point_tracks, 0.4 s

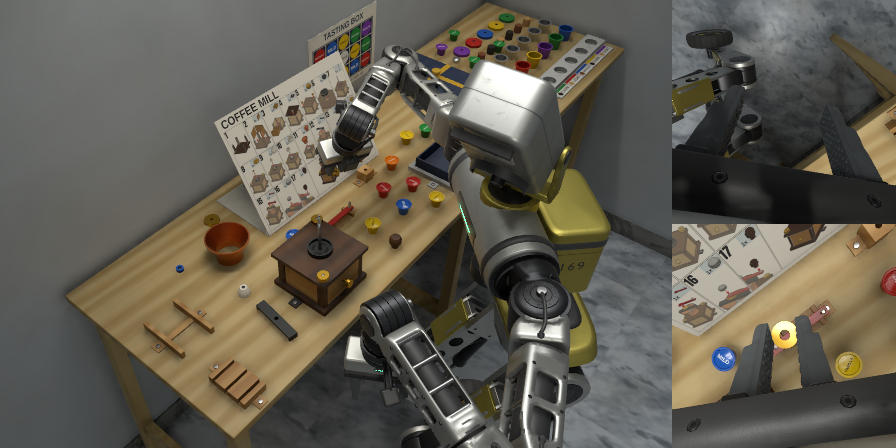R -1 -127 1514, -20 35 92, 91 -29 31, 20. L 70 278 1083, 0 71 70, -99 -11 11, 63. Base. Camera 1140, 0 -71 -70
0: (345.4, 142.9, 1.404)
1: (326.4, 169.5, 1.508)
2: (342.3, 164.8, 1.520)
10: (381.8, 351.0, 0.999)
11: (352.7, 389.8, 1.087)
12: (403.5, 397.1, 1.078)
base: (0.000, 0.000, 0.000)

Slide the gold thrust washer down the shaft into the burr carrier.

0: (339.6, 161.3, 1.310)
1: (317.2, 190.9, 1.408)
2: (331.8, 184.1, 1.424)
10: (381.8, 351.4, 0.999)
11: (352.8, 390.2, 1.088)
12: (403.5, 397.5, 1.078)
